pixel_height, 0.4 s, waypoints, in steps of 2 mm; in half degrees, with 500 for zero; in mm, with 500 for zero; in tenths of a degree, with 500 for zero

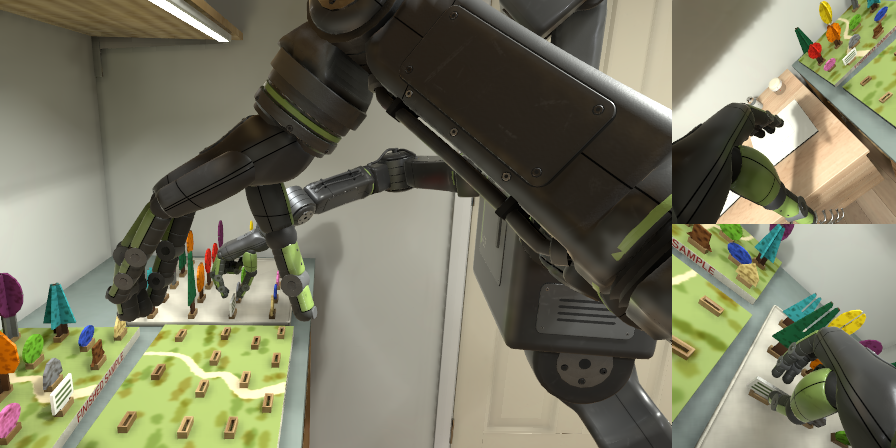R -206 381 947, -13 99 0, -99 -13 -5, 15, tips 15 31 124, 24 61 126, 6 62 126, -10 40 66, -21 39 60. L -78 141 335, 0 100 0, 99 0 -13, 96, tips 15 12 123, 21 -106 124, 4 -106 125, -13 -107 122, -28 -104 102. Base. Camera 1282, 1 24 97, 100 -2 0

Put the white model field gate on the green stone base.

R232298442500500500485t500506500i500490500m500490500r500500500l500500500 L223298571
